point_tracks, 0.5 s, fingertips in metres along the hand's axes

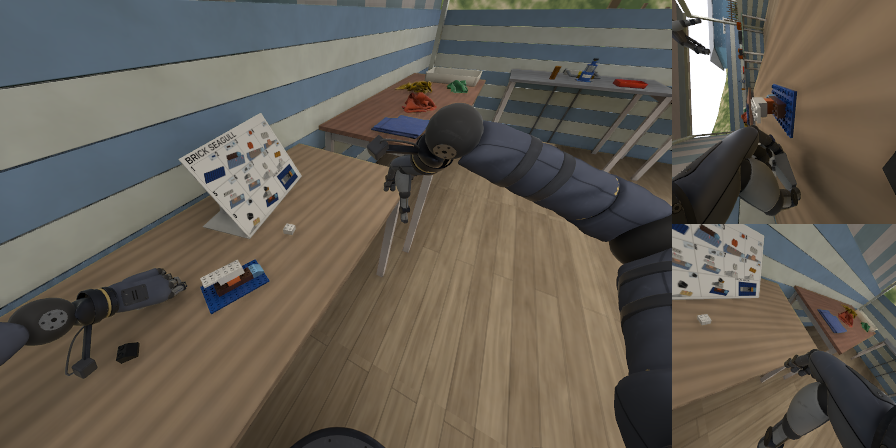R 137 -53 535, 0 74 67, -11 -67 74, 96, tips 15 -12 123, 21 106 124, 4 106 125, -13 107 122, -28 104 102. L -428 164 601, -25 8 97, -94 23 -26, 28, tips 15 -17 125, 15 -75 125, 6 -45 63, -10 -42 56, -22 -42 51. Base. Camera 561, 0 -74 -67
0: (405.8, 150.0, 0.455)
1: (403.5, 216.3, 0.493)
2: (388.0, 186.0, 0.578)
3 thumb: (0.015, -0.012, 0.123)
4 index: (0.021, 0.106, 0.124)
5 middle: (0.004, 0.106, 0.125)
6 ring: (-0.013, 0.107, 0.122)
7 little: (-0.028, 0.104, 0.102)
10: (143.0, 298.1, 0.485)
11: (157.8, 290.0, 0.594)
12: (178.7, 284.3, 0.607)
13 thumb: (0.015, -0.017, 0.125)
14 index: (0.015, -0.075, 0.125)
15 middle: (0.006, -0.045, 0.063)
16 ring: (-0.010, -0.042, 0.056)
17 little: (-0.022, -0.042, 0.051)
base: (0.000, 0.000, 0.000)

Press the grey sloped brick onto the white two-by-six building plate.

10: (149.7, 308.5, 0.502)
11: (165.2, 294.2, 0.613)
12: (179.0, 290.3, 0.621)
13 thumb: (0.015, -0.030, 0.122)
14 index: (0.016, -0.063, 0.123)
16 ring: (-0.011, -0.042, 0.056)
17 little: (-0.021, -0.041, 0.052)
